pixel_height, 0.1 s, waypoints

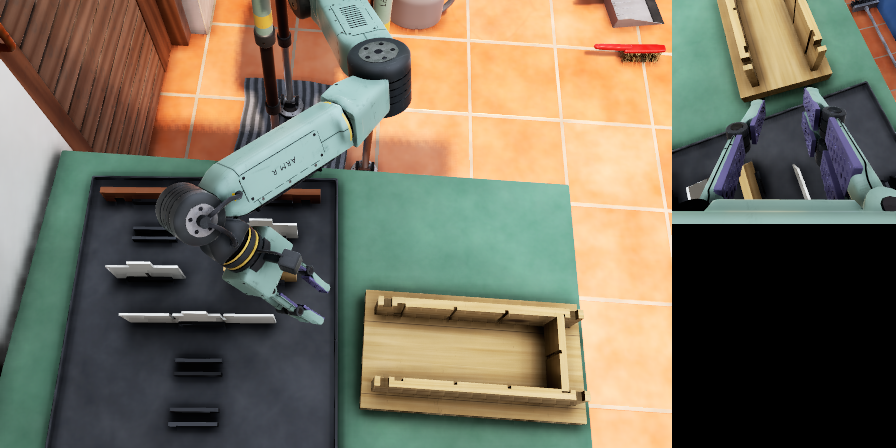R -19 876 235, 61 76 -24, -36 -1 -93, 38. Base. Camera 1048, 2 93 38, 100 -2 0

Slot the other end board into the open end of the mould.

R297290162502490502500 B500500500
